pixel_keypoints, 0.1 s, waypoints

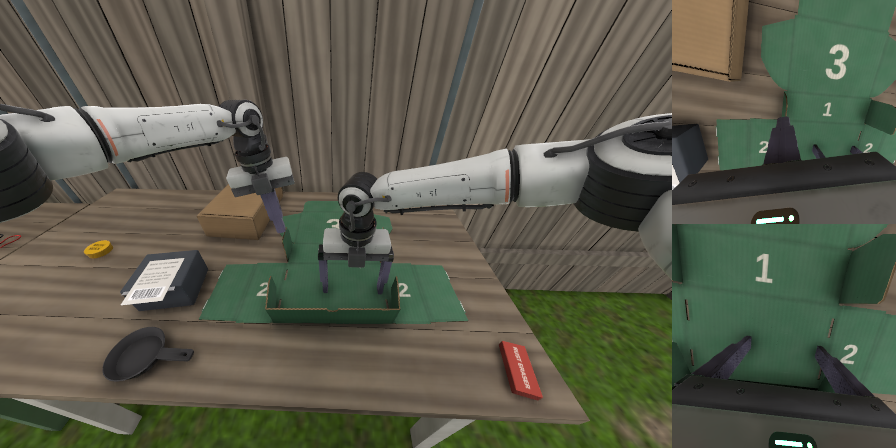R 40 152 541, 0 78 63, 100 2 -2, 119. L -142 7 572, 12 77 62, 96 -24 11, 0. Base. Camera 470, 0 -78 -62

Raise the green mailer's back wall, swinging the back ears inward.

R518547516486596514545598515 L433439509454494528435509483 B500500500
